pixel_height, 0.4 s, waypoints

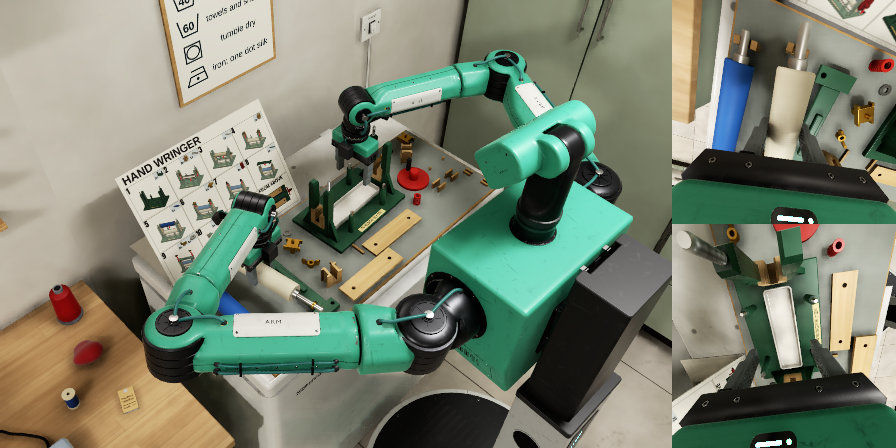R 62 1124 1213, 0 100 0, 76 0 -65, 76. L -153 1170 925, 0 100 1, 57 -1 82, 43. Camera 1267, 1 74 68, 100 -2 0

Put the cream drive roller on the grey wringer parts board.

R352173139500500500500 L255288045500519500490
